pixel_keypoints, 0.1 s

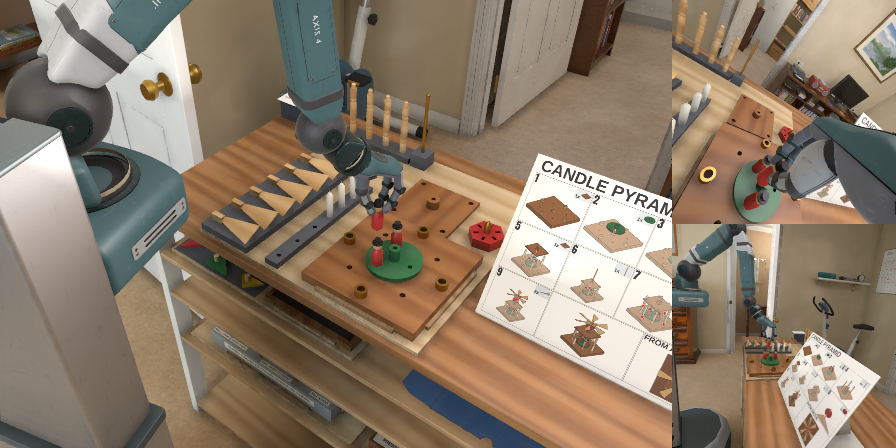R 76 -33 1125, 3 76 65, 87 -34 35, 9, tips 15 33 124, 24 57 125, 6 57 125. Base. Camera 843, -1 -78 -63

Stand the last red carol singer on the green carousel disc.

R569414494561498496571493492t501507498i499496499m500497499 B500500500
